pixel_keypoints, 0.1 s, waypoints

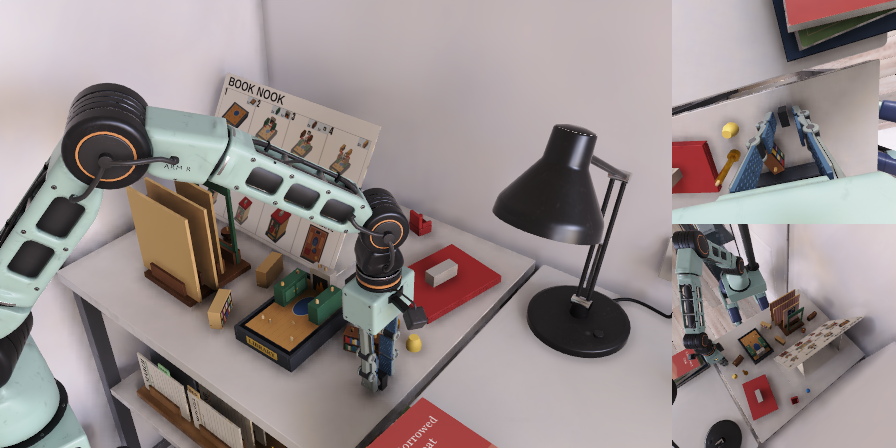R 66 226 1052, 3 82 57, -65 45 -62, 31. Base. Camera 817, -3 -82 -57

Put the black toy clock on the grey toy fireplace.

R541636503551706504531736504
